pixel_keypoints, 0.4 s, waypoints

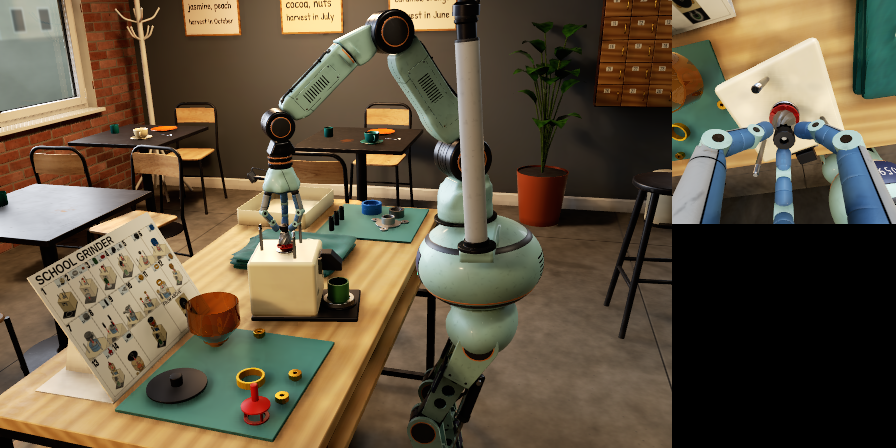R -131 1 1563, 3 95 32, 86 -19 48, 27, tips 0 -22 146, 18 11 146, -19 10 147. Base. Camera 738, -3 -94 -33

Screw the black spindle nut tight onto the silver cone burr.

R445429500443504492452494508t500499500i502501500m499501500
